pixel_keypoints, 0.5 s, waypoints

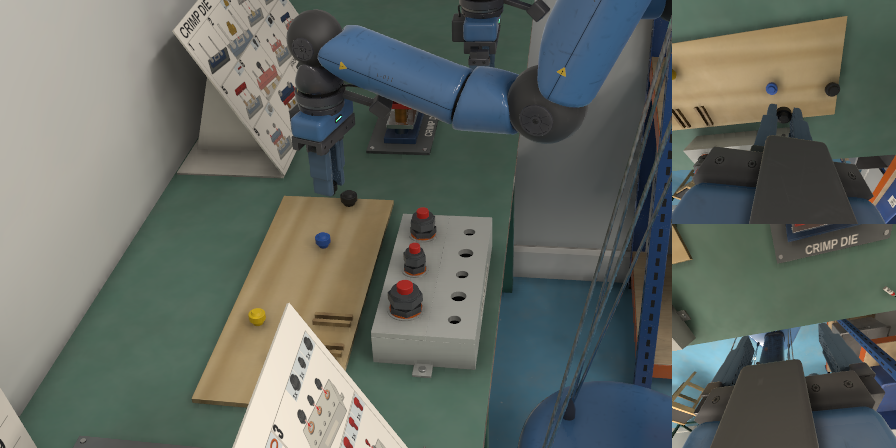R 235 -224 1608, 9 83 55, 21 -56 80, 94. L -10 -62 1458, 8 82 56, 49 -52 70, 21. Base. Camera 857, -8 -83 -55

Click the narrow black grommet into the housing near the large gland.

R644185500641315500648267500 L557392393565504393559516403 B500500500
